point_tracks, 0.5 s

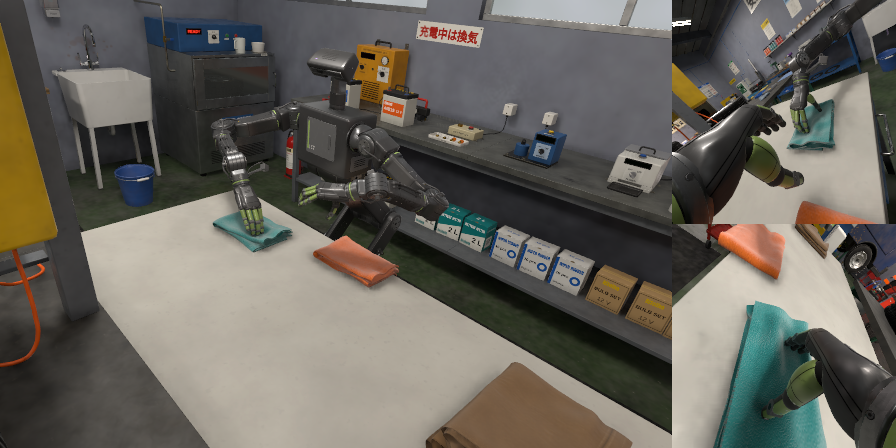R -293 -1 1475, -7 88 47, 55 43 -72, 96, tips 15 -13 123, 21 106 124, 4 107 125, -13 107 122, -28 104 102. L -64 -50 1333, -50 65 57, 83 54 12, 80, tips 15 1 124, 21 -93 125, 4 -94 125, -13 -95 122, -28 -96 107. Base. Camera 1549, 8 -88 -47
0: (251.4, 191.9, 1.418)
1: (245.8, 216.0, 1.516)
2: (259.1, 230.1, 1.433)
3: (0.015, -0.013, 0.123)
4: (0.021, 0.106, 0.124)
5: (0.004, 0.107, 0.125)
6: (-0.013, 0.107, 0.122)
7: (-0.028, 0.104, 0.102)
10: (333.9, 181.1, 1.265)
11: (328.1, 215.9, 1.339)
12: (302.0, 198.9, 1.327)
13: (0.015, 0.001, 0.124)
14: (0.021, -0.093, 0.125)
15: (0.004, -0.094, 0.125)
16: (-0.013, -0.095, 0.122)
17: (-0.028, -0.096, 0.107)
base: (0.000, 0.000, 0.000)

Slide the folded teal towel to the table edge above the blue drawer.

0: (258.5, 190.2, 1.438)
1: (252.6, 214.1, 1.536)
2: (266.1, 227.9, 1.453)
3: (0.016, -0.012, 0.123)
4: (0.021, 0.107, 0.124)
5: (0.004, 0.106, 0.125)
6: (-0.013, 0.106, 0.122)
7: (-0.028, 0.104, 0.103)
10: (333.9, 181.0, 1.265)
11: (328.1, 215.9, 1.340)
12: (302.1, 198.9, 1.328)
15: (0.004, -0.095, 0.125)
